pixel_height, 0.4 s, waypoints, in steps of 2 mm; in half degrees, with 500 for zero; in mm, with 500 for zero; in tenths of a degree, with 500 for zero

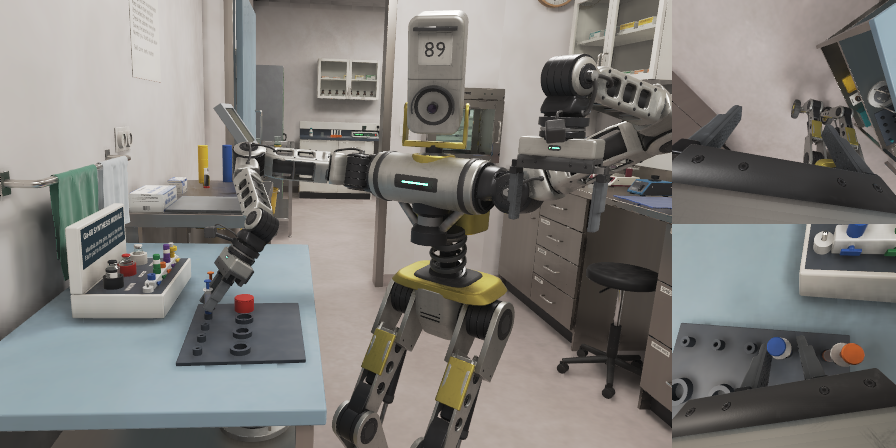R -271 422 1095, -54 81 -23, -40 0 92, 35. L 338 149 789, 0 100 0, -74 0 68, 110. Base. Camera 1268, 1 21 98, 100 -3 0

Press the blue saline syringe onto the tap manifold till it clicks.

R207303421500500500500 L551216559 B500500500
